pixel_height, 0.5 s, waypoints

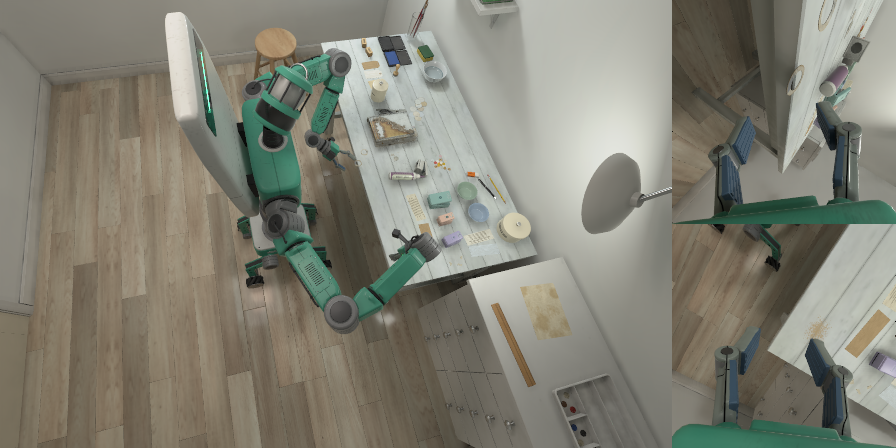R 327 1208 386, -15 97 21, 82 0 57, 50. L 165 1420 909, 82 50 -27, 57 -74 37, 65. Base. Camera 1441, 7 92 38, 100 -7 0

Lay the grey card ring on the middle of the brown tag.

R398252233 L349162018530479478488 B500500500
